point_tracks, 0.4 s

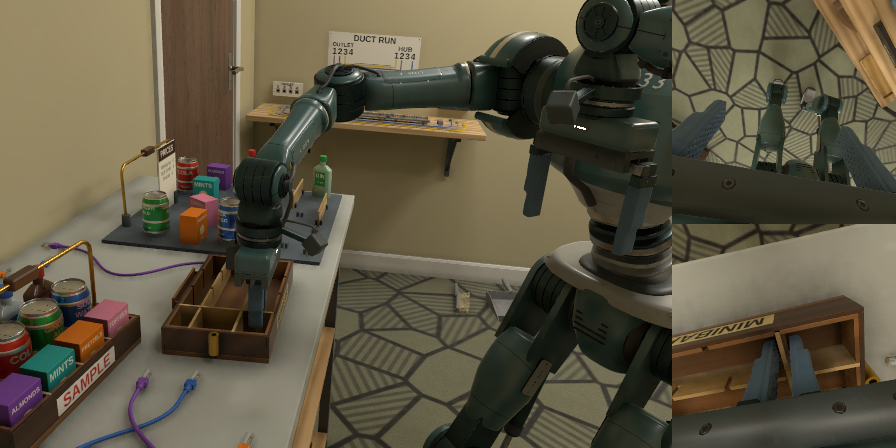R -117 136 891, -7 93 35, -7 35 -93, 13. L 262 -1 655, -6 93 35, -50 -33 80, 110. Base. Camera 1304, 6 -93 -35
0: (258.6, 240.2, 0.848)
1: (258.3, 309.1, 0.906)
2: (254.1, 319.9, 0.875)
10: (597.8, 112.6, 0.613)
11: (528.9, 203.5, 0.707)
12: (626.7, 243.3, 0.603)
base: (0.000, 0.000, 0.000)

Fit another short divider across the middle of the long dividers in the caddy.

0: (259.7, 216.5, 0.843)
1: (259.6, 287.4, 0.901)
2: (254.8, 297.4, 0.870)
10: (597.9, 112.4, 0.613)
11: (529.0, 203.4, 0.707)
12: (626.8, 243.1, 0.603)
